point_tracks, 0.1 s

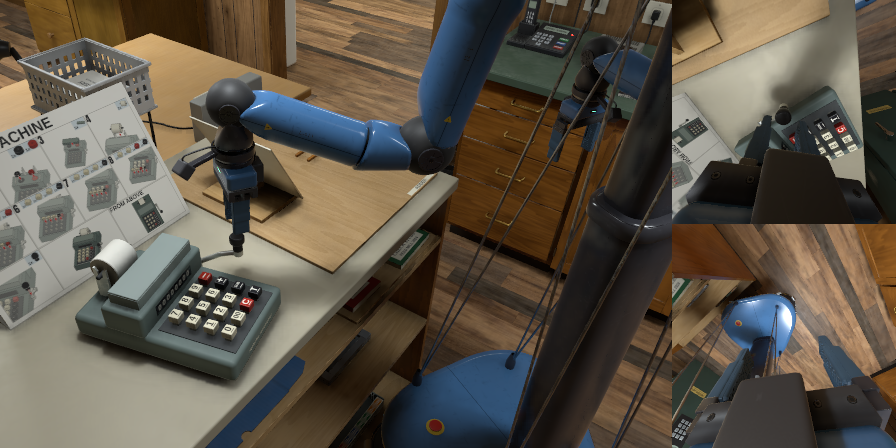R 533 -169 1356, -2 79 62, 88 -27 38, 94. L -173 -9 1048, -6 78 62, 41 58 -70, 35. Base. Camera 1636, 3 -79 -62
0: (584.9, 100.2, 1.282)
1: (551.3, 154.2, 1.335)
2: (588.2, 142.9, 1.378)
10: (233.0, 159.9, 0.974)
11: (240.8, 227.3, 1.029)
12: (231.6, 209.1, 1.067)
base: (0.000, 0.000, 0.000)

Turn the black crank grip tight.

0: (585.0, 100.2, 1.282)
1: (551.3, 154.2, 1.335)
2: (588.3, 142.9, 1.378)
10: (247.3, 143.4, 0.957)
11: (249.1, 219.3, 0.999)
12: (233.5, 188.2, 1.060)
